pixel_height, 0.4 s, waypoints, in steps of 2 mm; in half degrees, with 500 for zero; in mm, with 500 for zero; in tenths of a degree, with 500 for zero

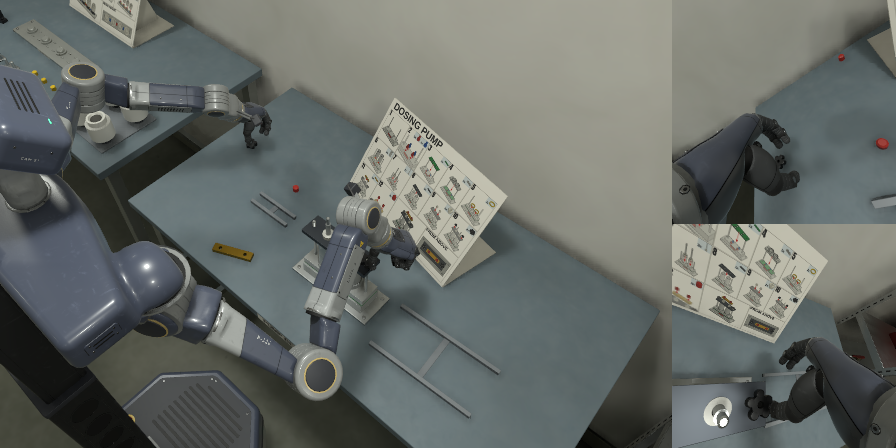R 113 1069 708, -14 99 -5, 94 15 30, 58, tips 13 10 124, 24 82 125, 7 83 125, -10 40 66, -21 39 59. L -230 1138 1185, 0 100 0, -53 0 -85, 44, tips 15 -17 124, 24 -76 125, 6 -76 125, -10 -40 66, -21 -39 60. Base. Camera 2123, 0 79 61, 100 0 0

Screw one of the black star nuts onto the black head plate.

R381262526500500499509t503492500i500499500m500500500r500500500l500500499 L256136492500501500499t500500500i500500500m500500500r500500500l500500500 B500500500
